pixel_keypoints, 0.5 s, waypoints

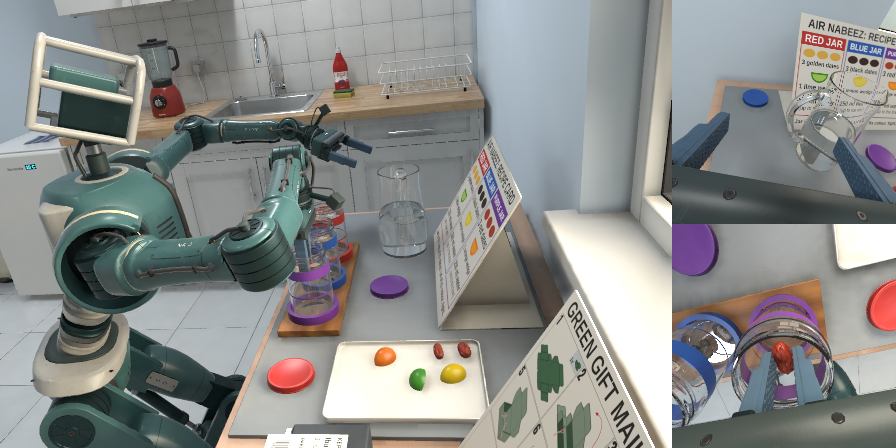R -61 76 1102, 13 91 38, -14 40 -91, 19. L 64 -182 1471, 90 37 -24, -39 41 -83, 110. Base. Camera 637, -12 -91 -39

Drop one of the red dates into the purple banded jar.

R463494511473569508470581513 L483374500 B500500500
